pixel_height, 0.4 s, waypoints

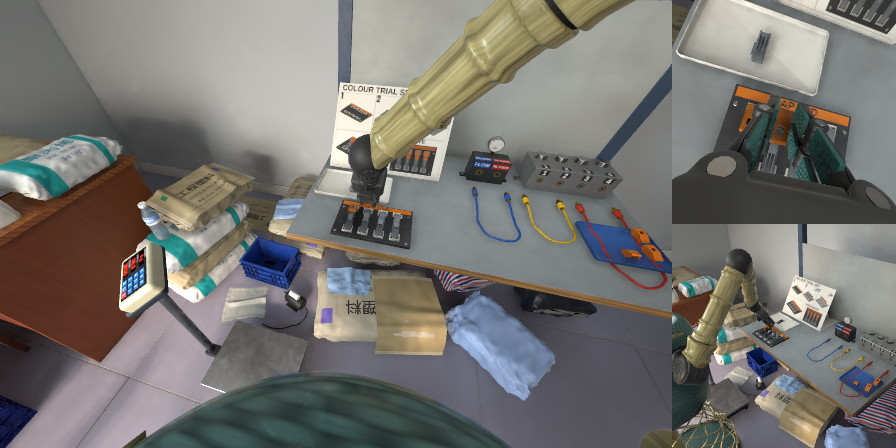R 98 461 585, 13 85 51, 96 1 -26, 21. Head 13 45. Camera 545, 0 70 71, 100 0 0

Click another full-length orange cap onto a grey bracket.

R368197076500500500479
